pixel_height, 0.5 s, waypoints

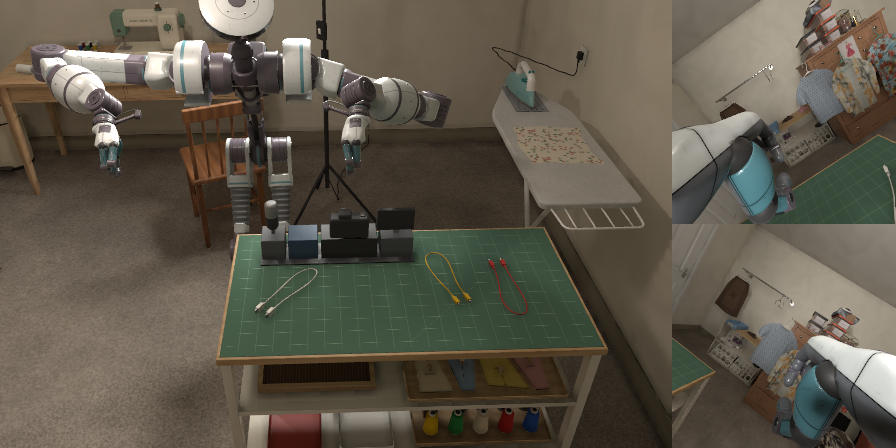R -667 951 1584, 9 88 -46, 18 -47 -87, 10, tips 24 37 133, 26 79 135, 9 55 93. L 36 924 1554, -1 93 -36, 1 36 93, 9, tips 24 -37 133, 26 -79 135, 8 -54 93. Base. Camera 1319, 0 58 81, 100 1 0

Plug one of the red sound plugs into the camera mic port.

R114176368500500500499t500500500i500499500m500500500 L350172395500500500501t500500500i500500499m500500500 B505555502
